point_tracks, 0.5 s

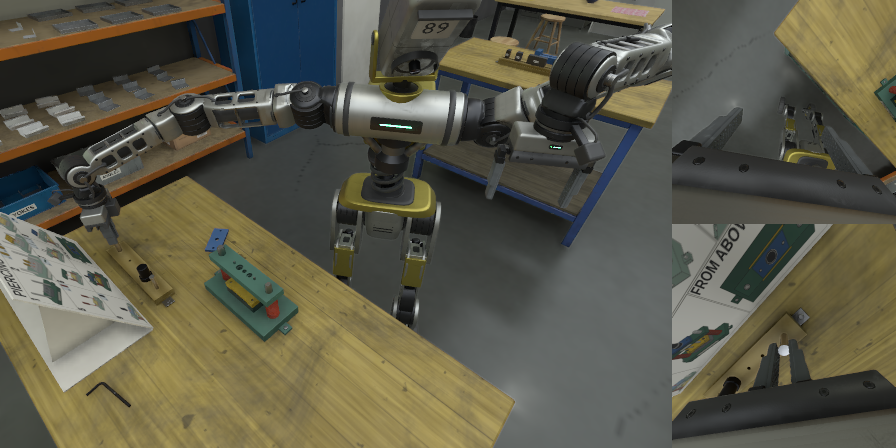R -596 35 997, -2 74 67, -30 -64 70, 15. L 327 -50 640, -1 74 67, -98 -13 13, 110. Base. Camera 776, 1 -74 -67
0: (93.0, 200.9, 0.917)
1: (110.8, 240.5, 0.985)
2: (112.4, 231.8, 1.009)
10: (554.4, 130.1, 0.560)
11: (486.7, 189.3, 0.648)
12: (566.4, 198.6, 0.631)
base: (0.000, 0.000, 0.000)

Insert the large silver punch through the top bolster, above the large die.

0: (93.0, 200.6, 0.917)
1: (110.5, 242.3, 0.980)
2: (112.7, 230.0, 1.015)
10: (555.4, 130.2, 0.560)
11: (487.5, 189.3, 0.649)
12: (567.1, 198.7, 0.632)
